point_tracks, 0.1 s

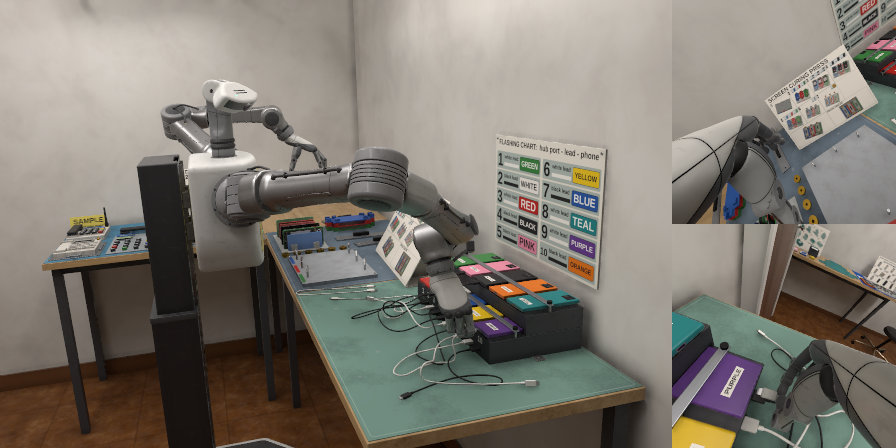R 294 253 1280, 22 88 42, 9 41 -91, 0, tips 18 39 122, 22 53 123, 7 48 68, -11 47 61. L -104 -182 2001, 5 97 24, -97 11 -22, 104, tips 9 10 133, 25 -112 135, 6 -113 135, -11 -113 131. Base. Camera 633, -5 -97 -24
0: (456.0, 289.8, 1.230)
1: (461.6, 330.5, 1.289)
2: (464.2, 335.7, 1.271)
3: (0.018, 0.039, 0.122)
4: (0.022, 0.053, 0.123)
5: (0.007, 0.048, 0.068)
6: (-0.011, 0.047, 0.061)
10: (303.9, 138.8, 1.972)
11: (289.0, 173.9, 1.987)
12: (322.8, 170.9, 2.015)
13: (0.009, 0.010, 0.133)
14: (0.025, -0.112, 0.135)
15: (0.006, -0.113, 0.135)
16: (-0.011, -0.113, 0.131)
base: (0.000, 0.000, 0.000)

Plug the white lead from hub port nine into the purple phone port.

0: (456.7, 289.2, 1.227)
1: (461.8, 329.4, 1.289)
2: (464.6, 334.6, 1.271)
3: (0.018, 0.047, 0.119)
4: (0.022, 0.046, 0.118)
5: (0.007, 0.048, 0.069)
